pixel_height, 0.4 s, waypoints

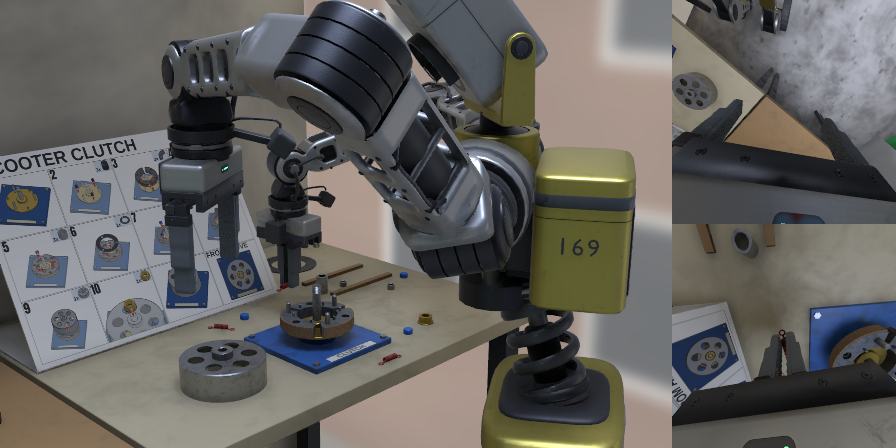R -89 554 1566, -1 100 0, 79 1 -61, 8. L -142 322 964, 0 100 0, -27 0 -96, 110. Base. Camera 618, 0 28 96, 100 1 0

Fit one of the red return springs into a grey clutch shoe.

R294278095499466499492 B500500500
